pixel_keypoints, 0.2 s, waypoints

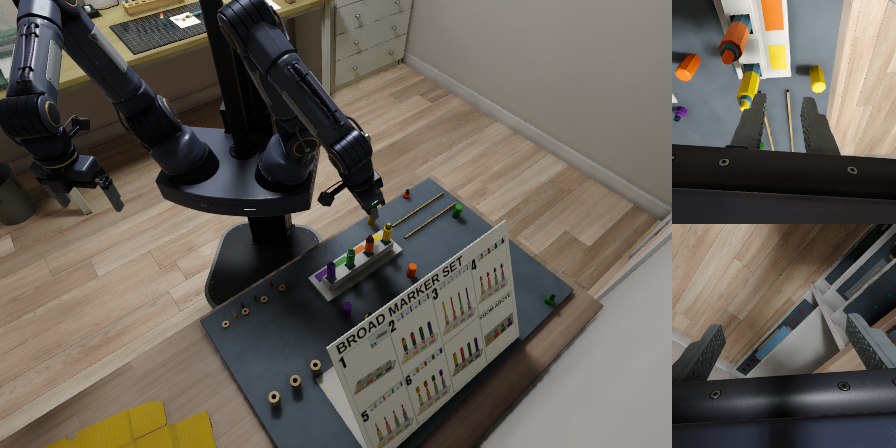R -527 -46 853, -2 62 79, 100 8 -4, 110. L 81 -34 959, 24 48 84, -48 -69 54, 31. Base. Camera 1726, 2 -62 -78

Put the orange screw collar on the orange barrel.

R227405500227463500285470500 L541421538535453535552471539 B500500500
